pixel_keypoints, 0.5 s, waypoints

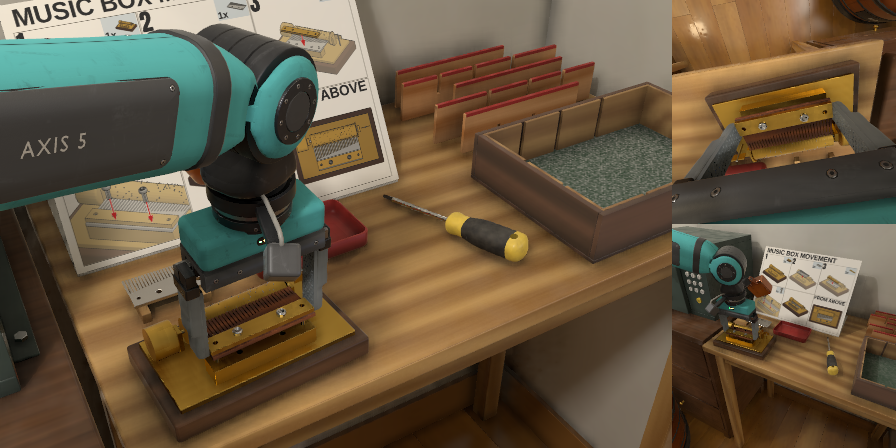R -70 83 678, -3 79 61, -84 32 -45, 104. Camera 524, -2 -83 -56

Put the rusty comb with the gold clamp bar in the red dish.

R441356589493491571392543589
